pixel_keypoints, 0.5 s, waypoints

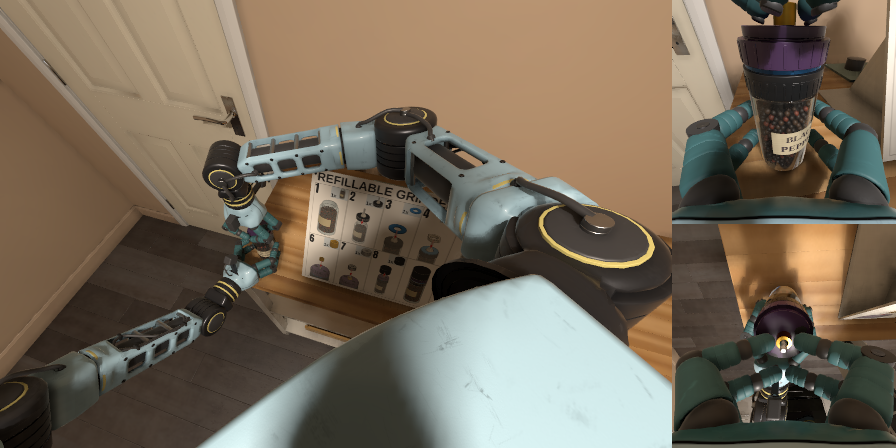R -195 29 634, -1 59 81, 95 26 -17, 15, tips 19 -15 108, 19 16 109, -19 9 108, -19 -9 108. L -191 59 707, 44 -65 63, 90 38 -24, 49, tips 19 32 131, 19 -33 131, -19 -34 131, -19 33 131. Base. Head -35 57. Camera 1554, 0 -55 -84

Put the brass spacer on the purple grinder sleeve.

R403460471407505478428515473t500490501i500509500m500516501r500486501 L401583502438538504422526499t500468490i499550473m499551473r499450472 B500500501 E501500
